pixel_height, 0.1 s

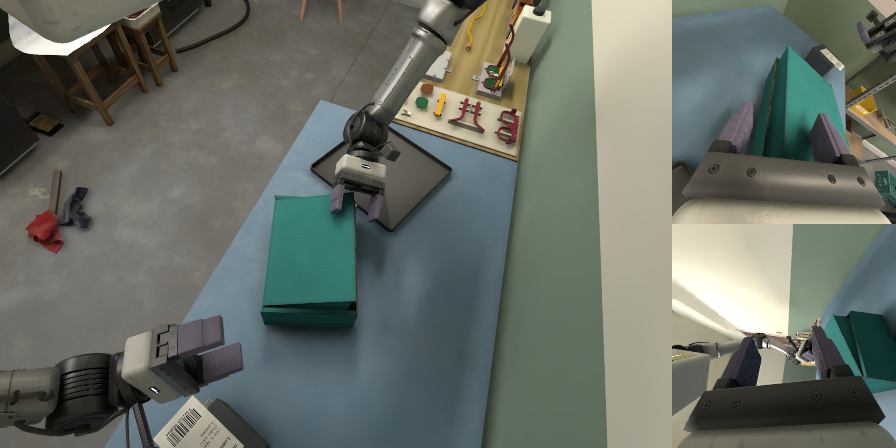R -107 484 109, 94 -13 31, 20 96 -21, 64. L 86 593 401, -12 30 -95, -96 -29 3, 70. Base. Camera 723, 7 85 53, 100 -8 0

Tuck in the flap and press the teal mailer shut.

R209353225507518508497 L355215114508502490499 B500500500
